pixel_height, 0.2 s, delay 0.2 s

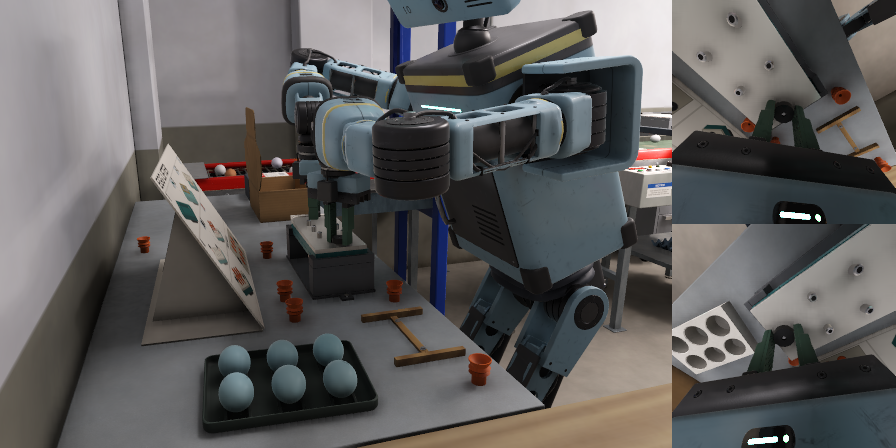R -53 296 1176, 0 100 0, -8 0 -100, 28. L 2 295 980, 1 100 0, 81 0 -58, 25. Base. Camera 404, 0 27 96, 100 2 0

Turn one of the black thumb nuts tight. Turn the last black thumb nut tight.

R313211109500532500472 L338236109501532501475 B500500500
